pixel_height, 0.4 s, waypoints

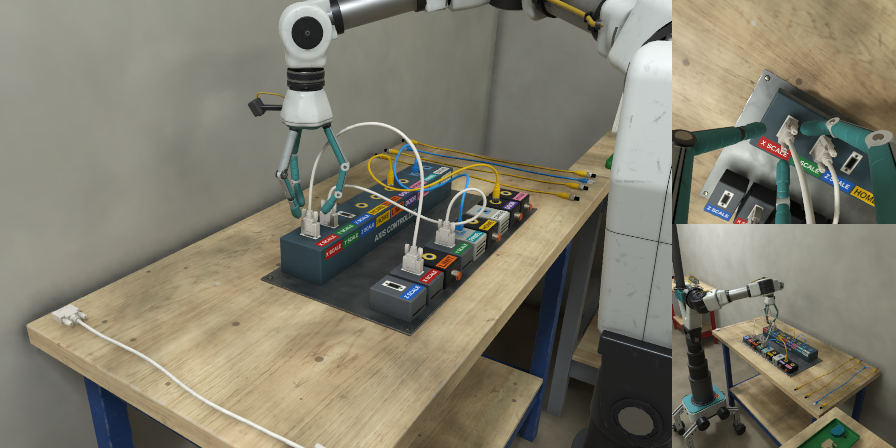R -48 400 961, 0 100 0, 57 0 82, 44, tips 0 -29 200, 25 13 199, -25 13 200. Base. Camera 532, 0 41 91, 100 0 0

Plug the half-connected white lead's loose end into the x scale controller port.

R307204133500500500487t500509500i493497500m508497499 B500500500
